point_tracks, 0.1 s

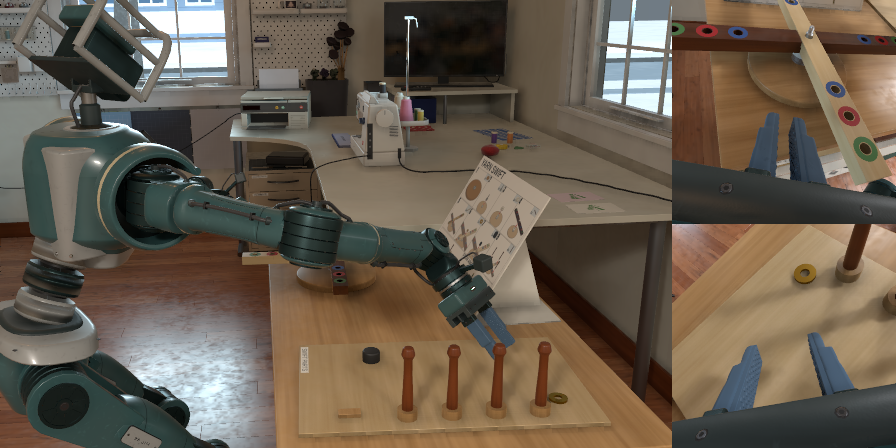R 286 210 1257, 59 79 -16, -54 24 -80, 46. L -172 29 1785, 82 56 -11, -30 27 -91, 12. Base. Camera 625, -1 -96 -29
0: (457.5, 288.4, 1.276)
1: (506.7, 337.3, 1.283)
2: (493.0, 351.5, 1.231)
10: (226.2, 207.5, 1.798)
11: (262.8, 236.5, 1.771)
12: (267.8, 232.9, 1.800)
base: (0.000, 0.000, 0.000)

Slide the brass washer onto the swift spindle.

0: (478.5, 300.6, 1.240)
1: (529.6, 351.0, 1.245)
2: (515.8, 366.0, 1.193)
10: (226.2, 207.4, 1.798)
11: (262.8, 236.4, 1.770)
12: (267.9, 232.8, 1.799)
